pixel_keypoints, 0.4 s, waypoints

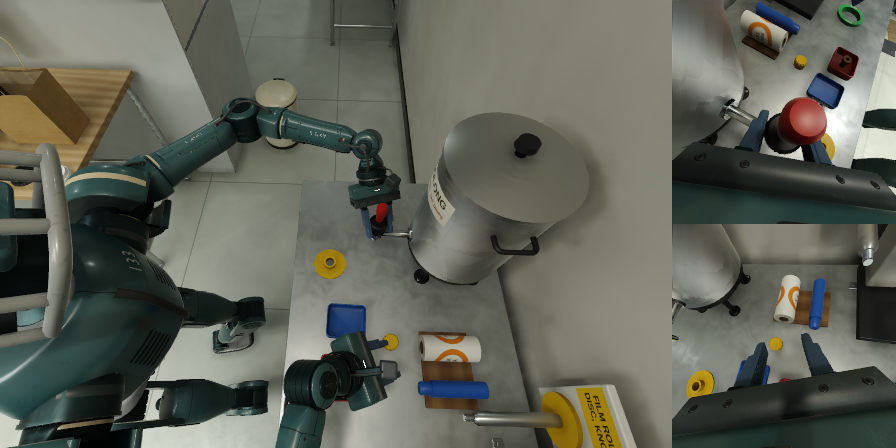R 98 261 601, 64 16 75, 32 83 -46, 48. L 106 15 769, 17 93 33, -96 23 -14, 43. Base. Camera 839, 1 -48 -87

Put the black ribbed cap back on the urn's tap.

R512718500 L548436501529505509551510491 B500500500
